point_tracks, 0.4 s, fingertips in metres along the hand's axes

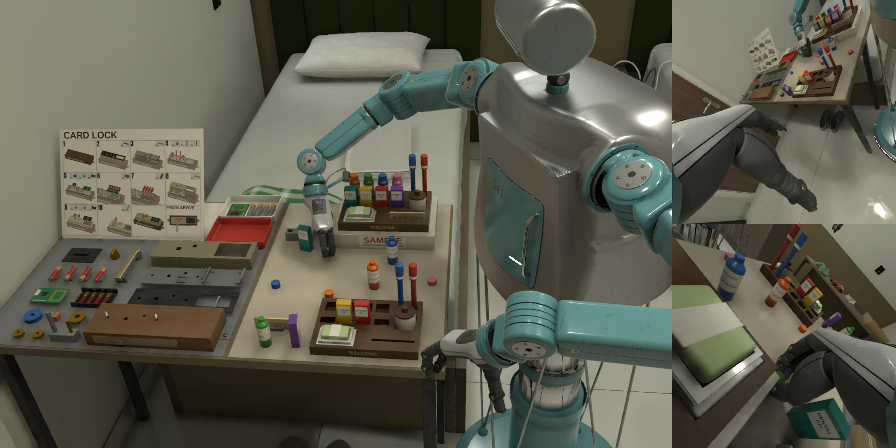R -21 63 1780, 9 83 55, 7 55 -83, 15, tips 15 30 124, 24 61 126, 6 60 125. L 198 247 1060, 9 83 56, 72 33 -61, 96, tips 15 12 123, 21 -106 124, 4 -106 125. Base. Camera 1854, -9 -83 -55
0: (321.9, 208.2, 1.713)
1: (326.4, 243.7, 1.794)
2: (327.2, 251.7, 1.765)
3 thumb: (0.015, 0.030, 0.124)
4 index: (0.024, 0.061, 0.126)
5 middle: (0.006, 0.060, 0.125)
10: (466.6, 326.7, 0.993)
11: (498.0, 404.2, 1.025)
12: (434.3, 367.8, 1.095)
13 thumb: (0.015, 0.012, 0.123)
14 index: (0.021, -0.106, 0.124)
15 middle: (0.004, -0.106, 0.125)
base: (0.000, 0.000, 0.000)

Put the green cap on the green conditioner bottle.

0: (316.2, 205.9, 1.683)
1: (321.7, 244.0, 1.757)
2: (321.9, 248.7, 1.740)
3 thumb: (0.016, 0.037, 0.123)
4 index: (0.024, 0.057, 0.125)
5 middle: (0.006, 0.059, 0.125)
10: (466.4, 326.5, 0.993)
11: (497.8, 404.0, 1.025)
12: (434.1, 367.6, 1.095)
